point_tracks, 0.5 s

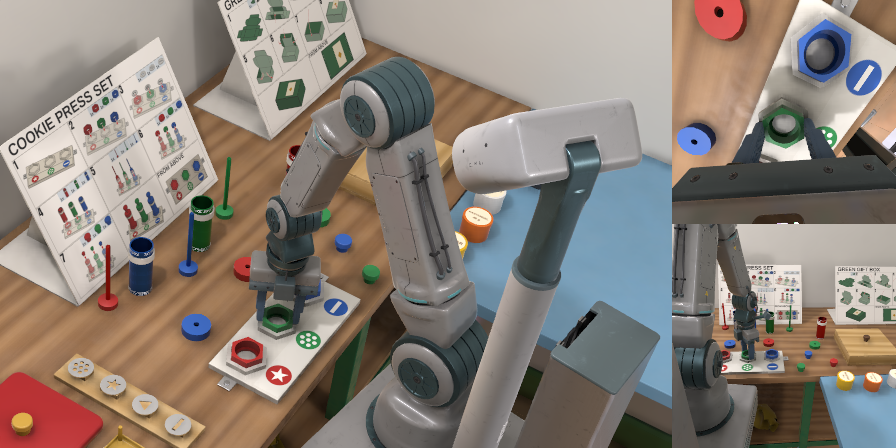R -96 150 1849, -14 74 66, 99 10 11, 49. Base. Camera 1367, 13 -75 -65
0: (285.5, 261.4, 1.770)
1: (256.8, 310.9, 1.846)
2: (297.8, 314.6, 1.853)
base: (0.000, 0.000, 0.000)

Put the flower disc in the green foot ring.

0: (285.5, 261.0, 1.770)
1: (252.3, 310.2, 1.844)
2: (302.3, 314.7, 1.853)
